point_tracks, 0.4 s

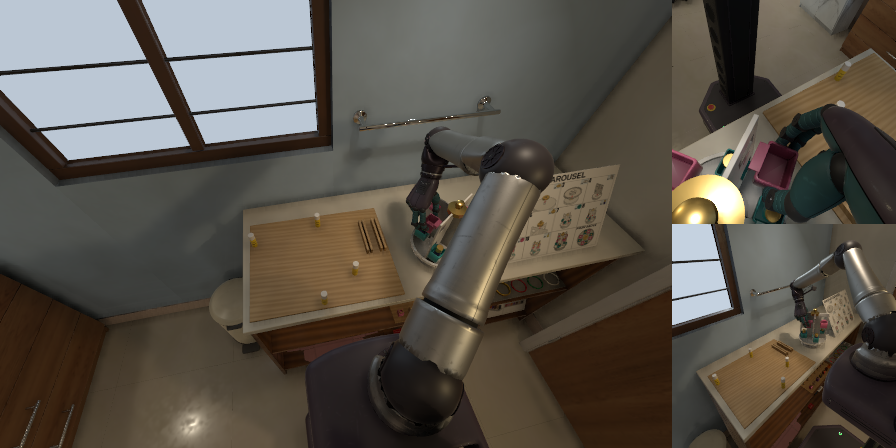R 288 -10 844, 36 67 65, -71 65 -28, 40, tips 15 20 124, 24 74 125, 6 75 125, -10 42 56, -22 42 51. Base. Head -11 52. Camera 852, 0 -61 -79
0: (422.5, 190.5, 0.766)
1: (434.3, 213.5, 0.852)
2: (422.3, 226.0, 0.835)
3: (0.015, 0.020, 0.124)
4: (0.024, 0.074, 0.125)
5: (0.006, 0.075, 0.125)
6: (-0.010, 0.042, 0.056)
7: (-0.022, 0.042, 0.051)
base: (0.000, 0.000, 0.000)
head: (-0.199, 0.908)

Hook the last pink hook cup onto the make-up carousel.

0: (425.5, 192.0, 0.759)
1: (434.8, 215.8, 0.846)
2: (425.4, 225.4, 0.834)
3: (0.016, 0.031, 0.122)
4: (0.023, 0.069, 0.124)
5: (0.006, 0.069, 0.124)
7: (-0.021, 0.041, 0.051)
head: (-0.196, 0.908)
